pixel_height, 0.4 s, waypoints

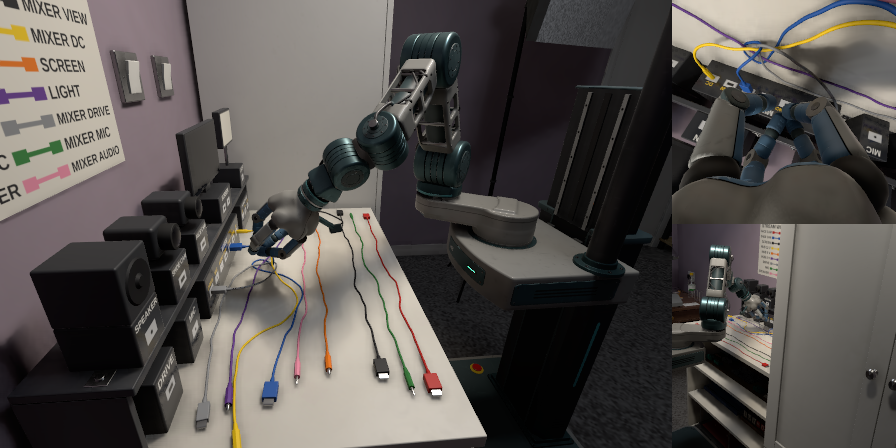R -157 332 639, -67 72 18, -42 -18 -89, 21, tips 0 -27 158, 9 0 156, 0 14 160, -8 0 156. Base. Camera 430, 0 40 92, 100 -1 0

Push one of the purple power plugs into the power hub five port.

R268229099491551506485t500500500i497500498m500496498r502500499 B500500500
